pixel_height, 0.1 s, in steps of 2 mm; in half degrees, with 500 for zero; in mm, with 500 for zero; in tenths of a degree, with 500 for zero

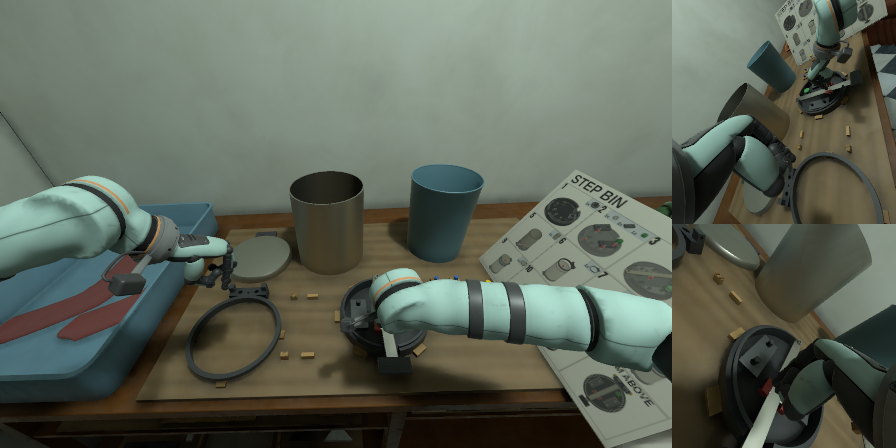R 66 473 336, 1 100 0, 0 0 100, 0, tips 18 37 68, 14 40 105, 5 36 63. L -202 318 301, 0 100 0, -71 0 -71, 0, tips 18 -37 67, 14 -41 105, 5 -36 62. Base. Camera 1333, -3 56 83, 100 5 0

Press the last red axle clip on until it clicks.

R378319429t500500500i500500500m500500500 L222284508t501500500i500500500m500500500 B500500500
